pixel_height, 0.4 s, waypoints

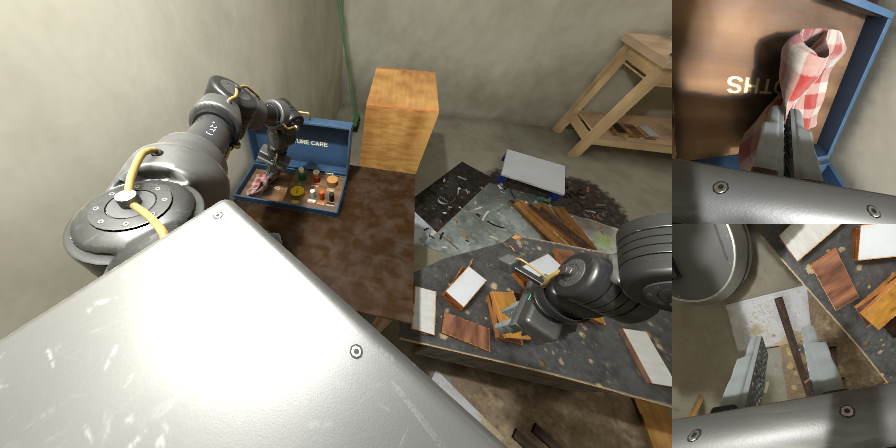R 360 504 106, 0 100 0, 68 0 74, 31. L -273 635 696, -43 90 10, -88 -44 19, 3. Head 42 55. Camera 719, 0 82 57, 100 0 0

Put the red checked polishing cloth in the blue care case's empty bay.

R506319215500500500500 L276179054499500496503 E499500
